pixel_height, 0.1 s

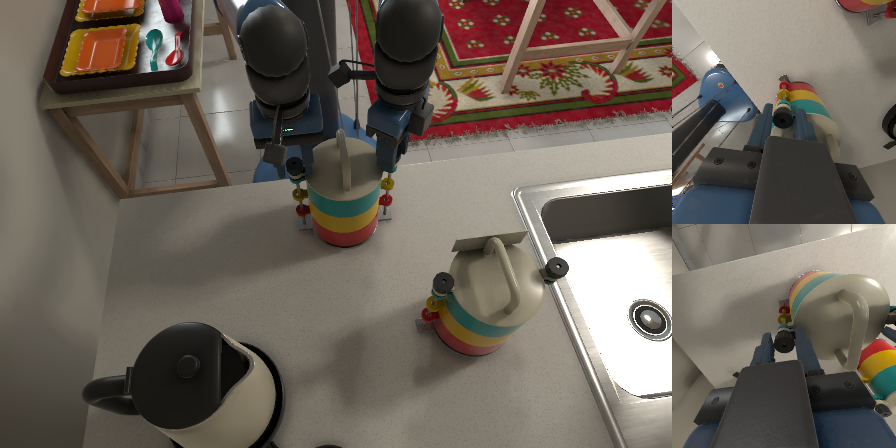R -79 539 430, 0 100 0, 99 0 13, 32. L 75 538 449, 0 100 0, -54 0 -84, 32. Base. Camera 724, -2 86 51, 100 3 0

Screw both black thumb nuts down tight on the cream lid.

R294165184500502500488 L391153185500502500488 B500500500
